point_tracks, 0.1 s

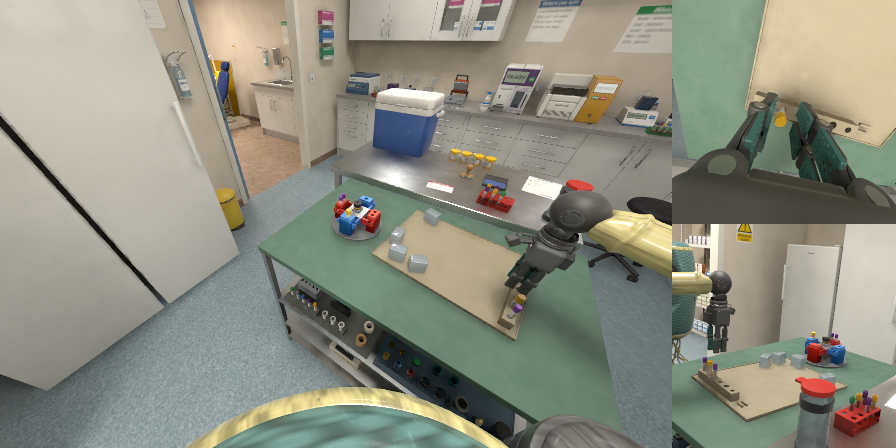R 496 152 604, 0 77 64, 65 -49 58, 28. Base. Head -12 40. Camera 646, 0 -77 -64
0: (545.3, 248.5, 0.528)
1: (517.2, 285.3, 0.590)
2: (520.4, 274.0, 0.618)
base: (0.000, 0.000, 0.000)
head: (-0.201, 0.694)

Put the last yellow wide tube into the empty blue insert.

0: (555.3, 256.9, 0.523)
1: (526.1, 293.0, 0.586)
2: (529.2, 281.4, 0.613)
head: (-0.199, 0.694)
